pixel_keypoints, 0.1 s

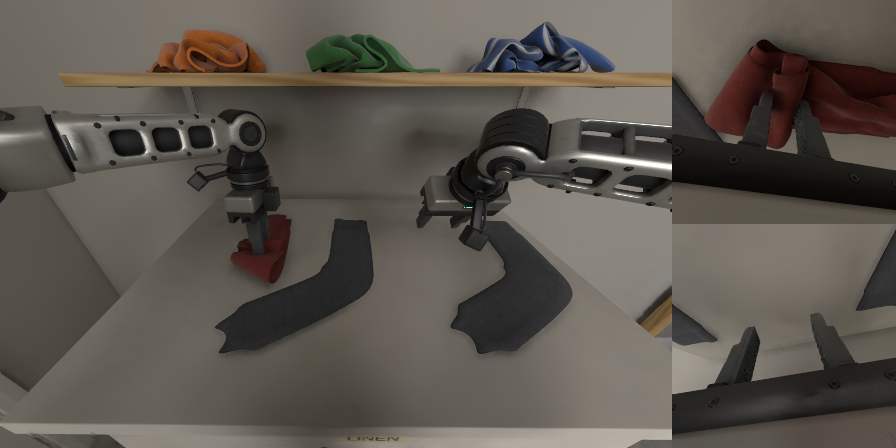R 196 -5 459, 1 39 92, -100 0 1, 55. L -149 37 477, 0 87 49, 8 -49 87, 24. Base. Head 0 32. Camera 1118, 0 -85 -53

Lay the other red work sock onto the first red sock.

L412437485428513492420532493
